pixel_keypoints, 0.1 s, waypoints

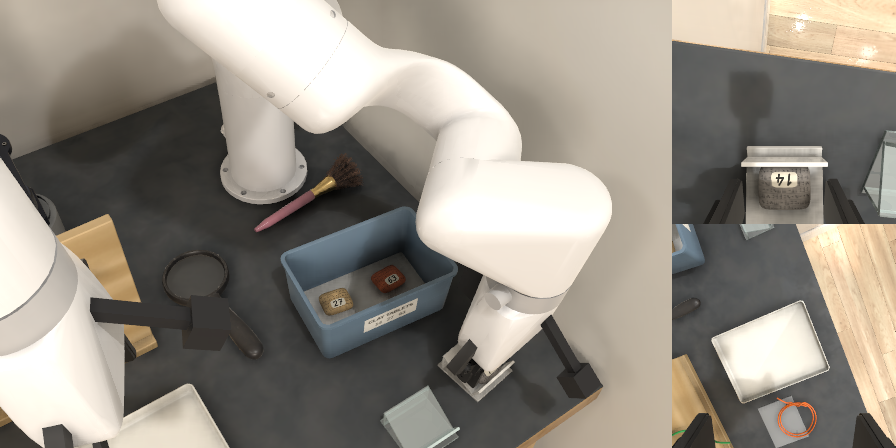R -161 134 515, 13 62 77, 18 75 -64, 89. L 168 142 796, -7 60 80, -76 49 -43, 56. Camera 739, 0 -66 -75

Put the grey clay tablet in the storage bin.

R201649500 L678610504626723503671664503
